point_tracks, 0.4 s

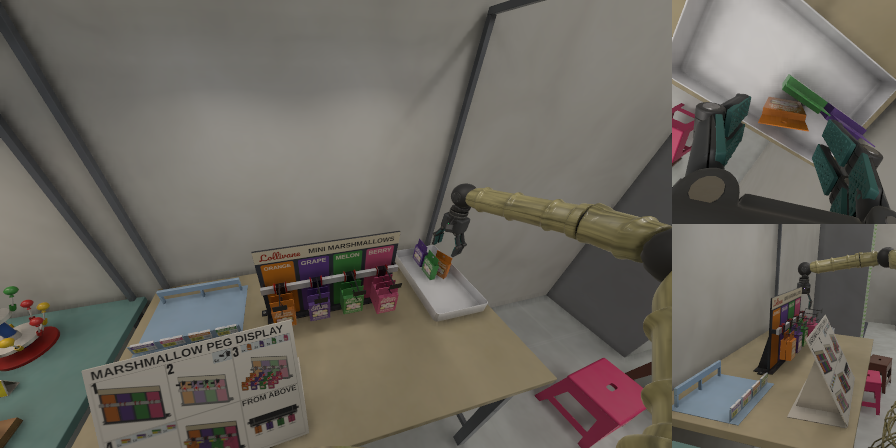R 458 92 928, -1 84 54, -51 -47 72, 79. Base. Camera 760, 0 -84 -55
0: (454.4, 220.7, 0.862)
1: (456.5, 252.0, 0.892)
2: (435.8, 239.0, 0.963)
base: (0.000, 0.000, 0.000)

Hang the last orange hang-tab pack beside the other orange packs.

0: (456.7, 223.3, 0.892)
1: (459.3, 252.9, 0.925)
2: (437.6, 241.0, 0.991)
